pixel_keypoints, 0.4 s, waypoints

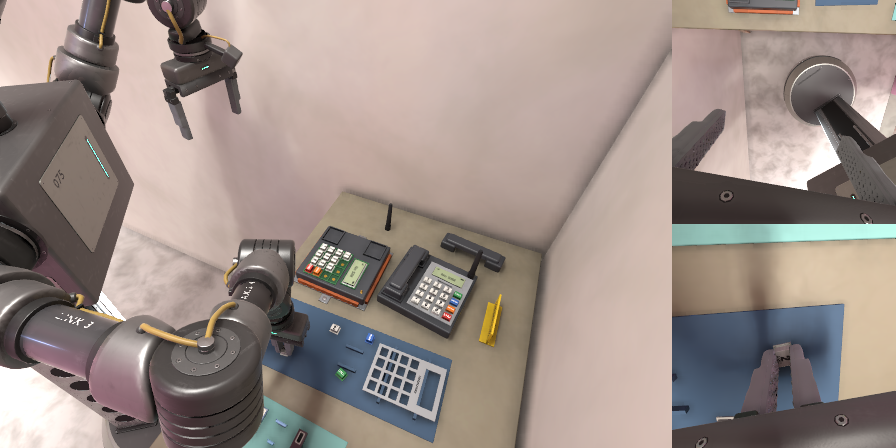R -109 262 772, 2 70 71, -96 -18 20, 13. L -243 -206 715, 1 70 71, -62 57 -55, 110. Base. Camera 754, -1 -70 -71

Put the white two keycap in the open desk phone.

R443610474457659479445658473 L358249500 B500500500
